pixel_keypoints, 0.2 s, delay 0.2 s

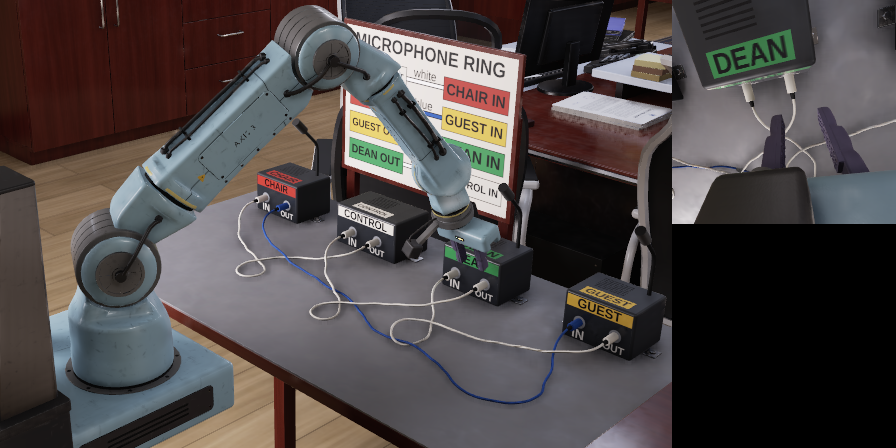R 220 55 1720, 27 74 62, 70 29 -65, 34. Base. Camera 814, 1 -92 -39

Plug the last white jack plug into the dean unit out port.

R584424464585499469616516462 B500500500
